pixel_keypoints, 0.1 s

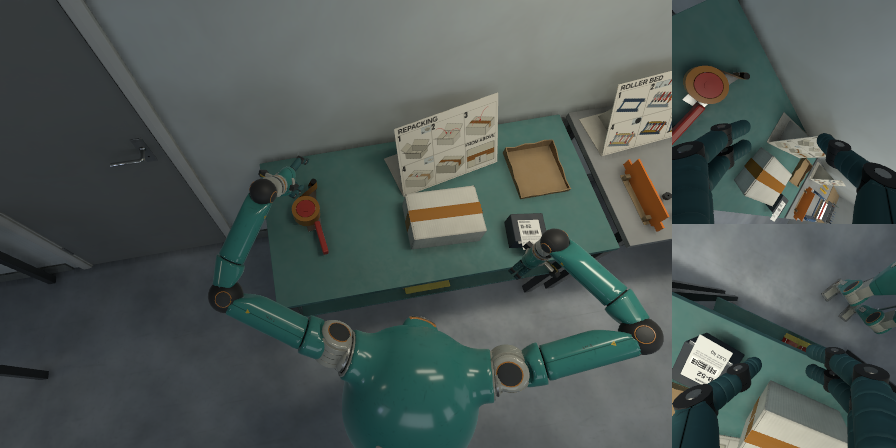R 606 137 1435, 2 38 93, -78 58 -22, 46, tips 0 -32 145, 12 31 147, -12 31 146. L -109 -157 1394, 37 -30 88, 32 -85 -42, 70, tips 0 44 146, 12 -43 147, -12 -43 146. Base. Camera 1595, -3 -39 -92

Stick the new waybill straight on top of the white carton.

R699544500690553499679568501t500500500i500500500m500500500 L447437501469403499460445502t500500500i500500500m500500500 B498485484
